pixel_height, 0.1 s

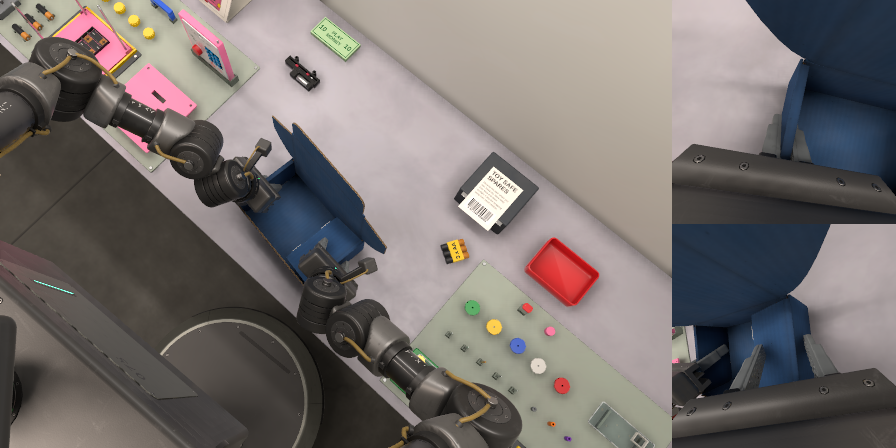R -14 1152 247, 8 81 57, 66 39 -65, 54. L -143 1197 408, 34 90 29, 64 0 -77, 9. Base. Camera 1222, -1 97 26, 100 1 0

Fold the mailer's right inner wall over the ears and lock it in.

R333253060486505485499 L273185018503500496495 B500500500
